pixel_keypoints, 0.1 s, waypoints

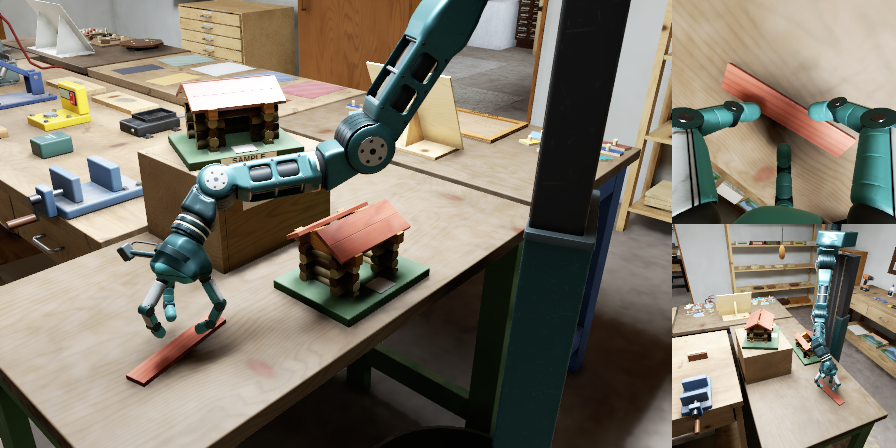R -265 172 1027, -13 96 24, 51 -15 85, 58, tips 0 -37 144, 32 19 143, -32 19 143. Base. Camera 648, 1 -90 -44

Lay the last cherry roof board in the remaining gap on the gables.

R348548500326660501358641497t500500500i500500500m500500500 B511500510
